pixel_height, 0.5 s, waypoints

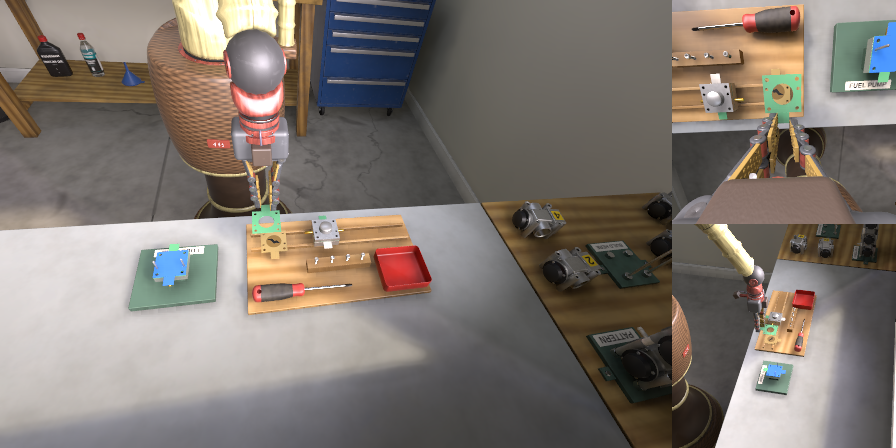R -85 491 451, 0 100 -1, -98 0 -18, 17. Camera 601, 10 77 63, 99 -13 0

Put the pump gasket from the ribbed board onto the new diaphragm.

R183213124501499500496
